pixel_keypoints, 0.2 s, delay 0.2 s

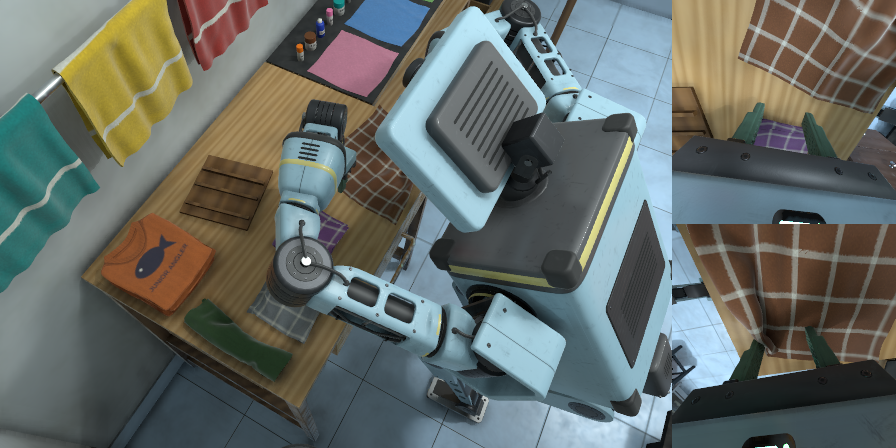R 192 -205 1243, 2 48 88, -89 -39 24, 58. L -15 -98 1129, 2 47 88, 86 45 -26, 54. Base. Camera 1811, -2 -48 -88

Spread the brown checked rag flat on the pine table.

R586330501595388501563370502 L491386500
